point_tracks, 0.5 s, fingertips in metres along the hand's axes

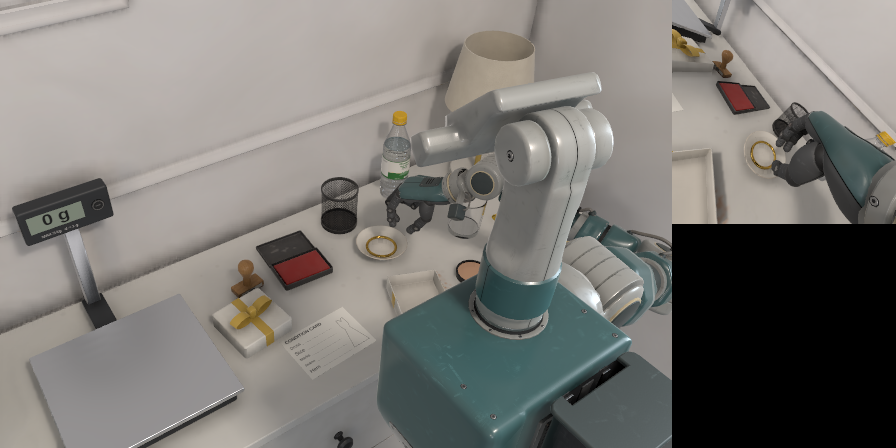R 136 -1 1344, -24 66 72, -85 -49 17, 20, tips 15 29 124, 24 64 125, 6 64 125, -10 40 66, -22 39 59. Camera 965, 2 -76 -65
0: (421.8, 181.2, 1.258)
1: (410.7, 227.5, 1.341)
2: (393.4, 217.7, 1.348)
3 thumb: (0.015, 0.029, 0.124)
4 index: (0.024, 0.064, 0.125)
5 middle: (0.006, 0.064, 0.125)
6 ring: (-0.010, 0.040, 0.066)
7 little: (-0.022, 0.039, 0.059)

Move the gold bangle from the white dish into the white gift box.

0: (423.1, 181.1, 1.260)
1: (412.2, 227.1, 1.343)
2: (394.8, 217.3, 1.350)
7 little: (-0.021, 0.039, 0.059)
